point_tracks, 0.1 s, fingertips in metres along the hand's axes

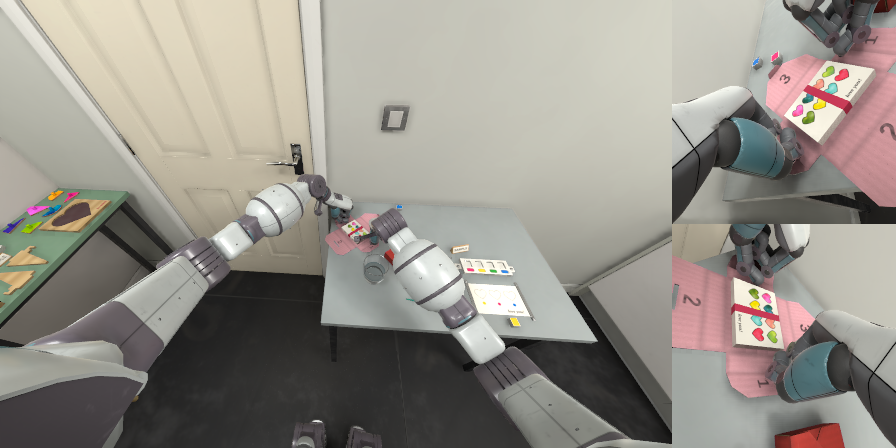R 172 79 902, 19 69 70, -4 -71 71, 0, tips 46 80 127, 29 55 79, 7 50 80. L 19 -23 1006, -4 56 83, -96 21 -18, 0, tips 47 -78 128, 30 -53 79, 8 -50 80. Base. Camera 1539, 0 -66 -75
0: (375.9, 222.1, 0.818)
1: (378.1, 244.7, 0.895)
2: (377.2, 240.8, 0.909)
3 thumb: (0.046, 0.080, 0.127)
4 index: (0.029, 0.055, 0.079)
5 middle: (0.007, 0.050, 0.080)
10: (340.9, 200.8, 0.906)
11: (337.2, 218.4, 1.004)
12: (341.5, 217.5, 1.007)
13 thumb: (0.047, -0.078, 0.128)
14 index: (0.030, -0.053, 0.079)
15 middle: (0.008, -0.050, 0.080)
base: (0.000, 0.000, 0.000)

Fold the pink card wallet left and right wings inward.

0: (377.4, 222.4, 0.809)
1: (379.6, 245.2, 0.886)
2: (378.7, 241.4, 0.900)
3 thumb: (0.046, 0.079, 0.126)
4 index: (0.029, 0.055, 0.078)
10: (342.4, 199.6, 0.912)
11: (338.5, 217.2, 1.010)
12: (342.7, 216.3, 1.013)
13 thumb: (0.046, -0.080, 0.126)
14 index: (0.030, -0.053, 0.080)
